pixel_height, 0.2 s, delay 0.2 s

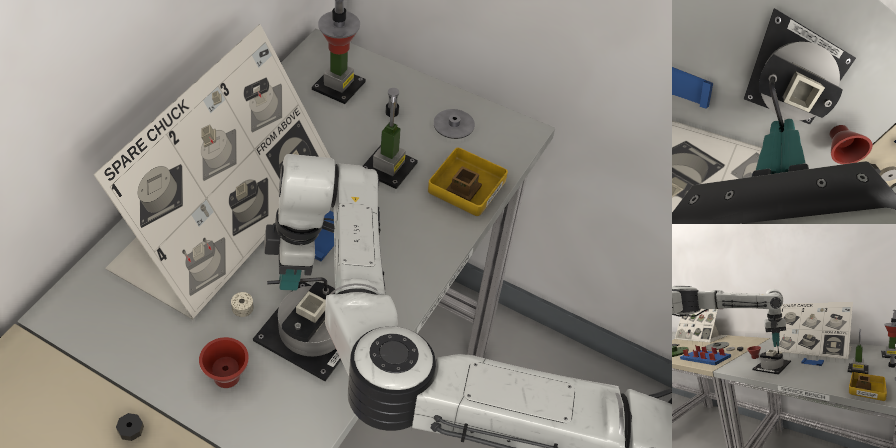R -70 1221 897, -14 99 -2, 6 -2 -100, 4. Base. Camera 1320, 0 77 64, 100 0 0

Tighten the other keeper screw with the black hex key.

R292264099502551499496
